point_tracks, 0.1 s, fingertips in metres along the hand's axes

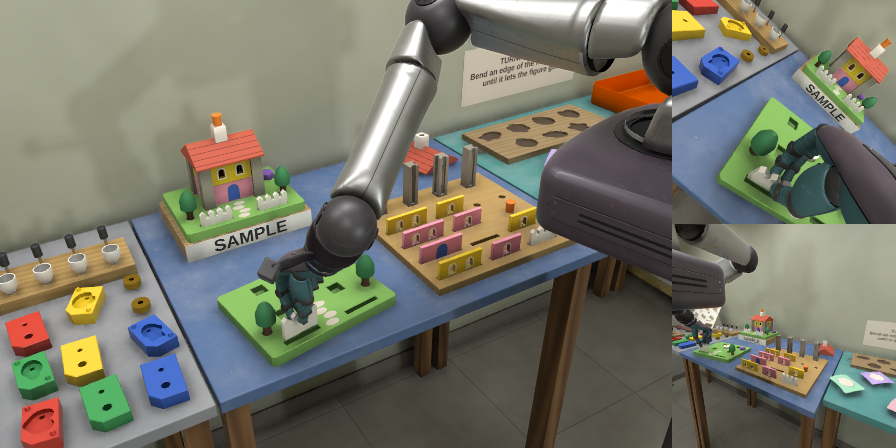R -57 137 968, 4 85 53, -59 -41 70, 3, tips 15 37 124, 24 55 125, 7 56 125, -10 41 59, -22 40 53. Base. Camera 671, -4 -85 -52
0: (291.9, 247.4, 0.905)
1: (302.1, 315.7, 0.960)
2: (293.9, 308.1, 0.976)
3 thumb: (0.015, 0.037, 0.124)
4 index: (0.024, 0.055, 0.125)
5 middle: (0.007, 0.056, 0.125)
6 ring: (-0.010, 0.041, 0.059)
7 little: (-0.022, 0.040, 0.053)
base: (0.000, 0.000, 0.000)

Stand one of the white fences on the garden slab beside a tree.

0: (292.3, 246.5, 0.909)
1: (302.4, 315.5, 0.962)
2: (295.5, 309.2, 0.977)
3 thumb: (0.017, 0.045, 0.122)
4 index: (0.023, 0.051, 0.124)
5 middle: (0.006, 0.053, 0.123)
6 ring: (-0.010, 0.041, 0.060)
